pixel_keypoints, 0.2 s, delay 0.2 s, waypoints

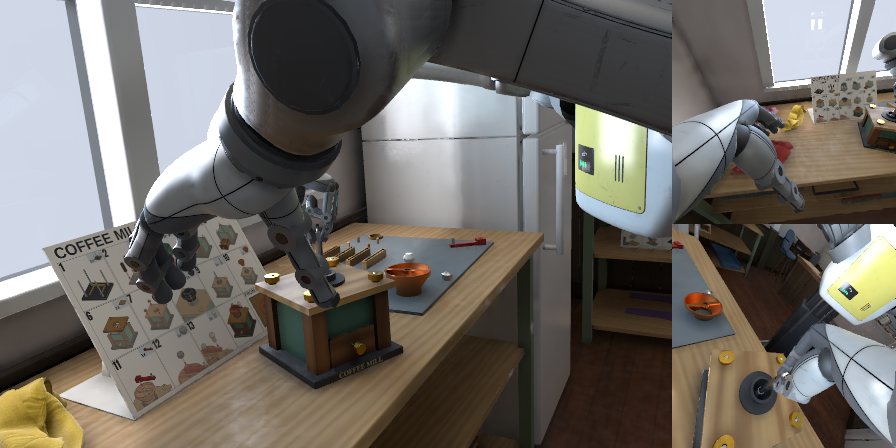R -30 18 1032, 11 97 22, 99 -11 -2, 0, tips 17 40 134, 18 59 135, 7 49 68, -11 47 60. L -64 37 445, 15 71 68, 95 9 -31, 104, tips 9 10 133, 25 -112 135, 6 -113 135, -11 -113 131. Base. Camera 473, -8 -97 -23

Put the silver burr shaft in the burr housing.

R475416500477519501488517501t503513495i503487495m500500500r500500500 L365380502492587501343559500 B500500500
